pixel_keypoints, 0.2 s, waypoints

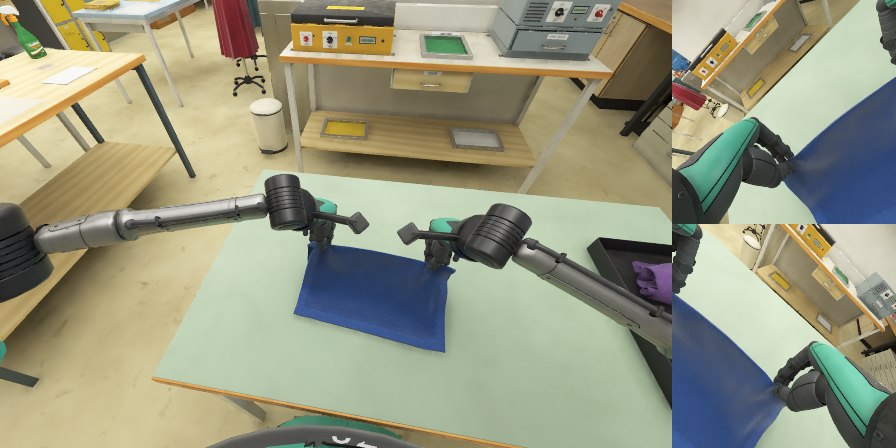R 193 73 559, 0 69 72, 9 -72 69, 0, tips 16 38 125, 22 52 126, 8 51 126, -13 47 122, -28 48 110. L -25 37 594, -1 69 72, -31 69 -66, 0, tips 16 -37 125, 22 -53 126, 5 -52 126, -12 -47 122, -27 -49 109. Base. Head 9 46. Camera 1383, -1 -66 -75

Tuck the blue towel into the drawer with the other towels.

R625477442606550452603538453t505540478i497477488m496487493r500500500 L490449441490521455492514448t505459477i496524488m500512493r500500500l500500500 B500500500
